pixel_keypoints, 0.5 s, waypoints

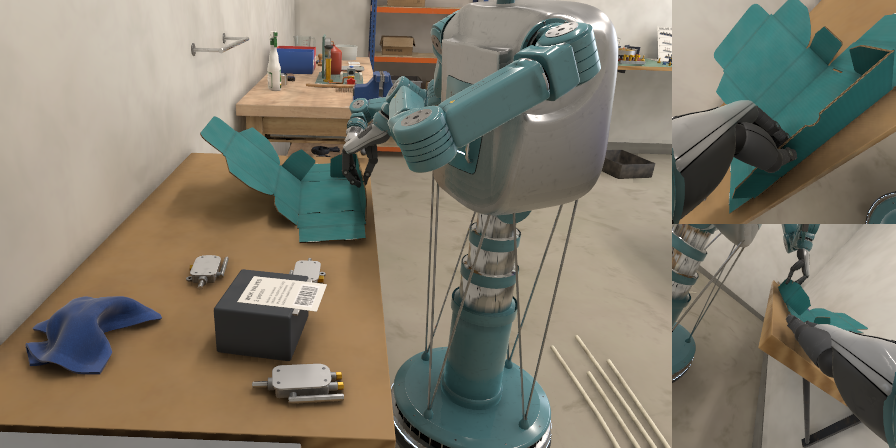R 53 -180 1722, -12 99 6, -23 3 -97, 30, tips 55 104 74, 27 143 97, 4 154 102. L 58 -104 1284, 5 91 40, 100 -5 1, 0, tips 16 -39 123, 21 -51 125, 5 -52 124. Base. Camera 1331, 2 -92 -40

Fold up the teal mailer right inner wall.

R522363499519419502515418497i500500500m500500500 L514341492522415491513417492t505473487i498521489m500505497 B500500500
